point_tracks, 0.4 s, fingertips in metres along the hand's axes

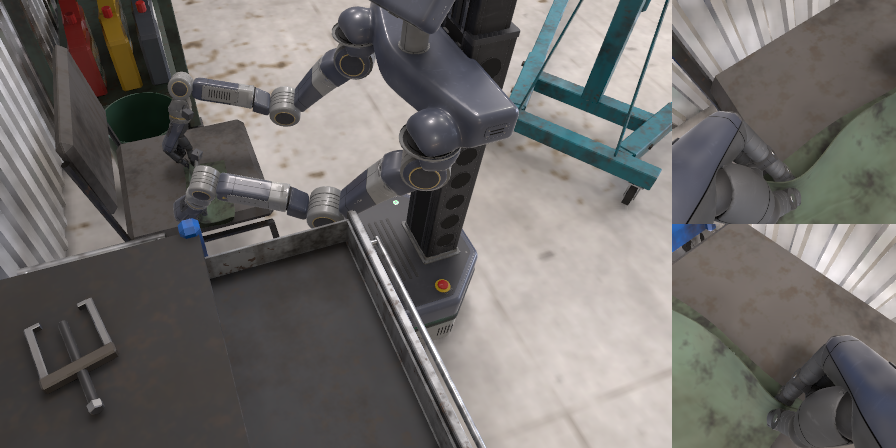R -441 -182 1643, 40 65 64, -82 57 -7, 0, tips 15 40 125, 17 53 126, 6 45 62, -10 42 56, -22 41 51. L -378 -30 1516, 23 25 94, 95 -25 -17, 0, tips 14 -38 125, 17 -51 125, 6 -45 63, -10 -43 56, -22 -42 51. Camera 1664, 0 -63 -77
0: (165.7, 132.6, 1.567)
1: (192.3, 161.0, 1.644)
2: (186.7, 164.7, 1.643)
3 thumb: (0.015, 0.040, 0.125)
4 index: (0.017, 0.053, 0.126)
5 middle: (0.006, 0.045, 0.062)
6 ring: (-0.010, 0.042, 0.056)
7 little: (-0.022, 0.041, 0.051)
10: (178.1, 199.6, 1.404)
11: (202.9, 211.3, 1.515)
12: (196.4, 213.1, 1.518)
13 thumb: (0.014, -0.038, 0.125)
14 index: (0.017, -0.051, 0.125)
15 middle: (0.006, -0.045, 0.063)
16 ring: (-0.010, -0.043, 0.056)
17 little: (-0.022, -0.042, 0.051)

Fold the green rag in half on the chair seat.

0: (165.2, 133.3, 1.568)
1: (191.8, 161.5, 1.645)
2: (186.2, 165.2, 1.644)
3 thumb: (0.017, 0.061, 0.117)
4 index: (0.020, 0.031, 0.116)
5 middle: (0.006, 0.045, 0.063)
6 ring: (-0.010, 0.043, 0.056)
7 little: (-0.021, 0.041, 0.051)
10: (177.5, 200.5, 1.404)
11: (202.3, 212.1, 1.516)
12: (195.8, 214.0, 1.519)
13 thumb: (0.017, -0.057, 0.118)
14 index: (0.020, -0.033, 0.118)
15 middle: (0.006, -0.044, 0.063)
17 little: (-0.021, -0.041, 0.051)
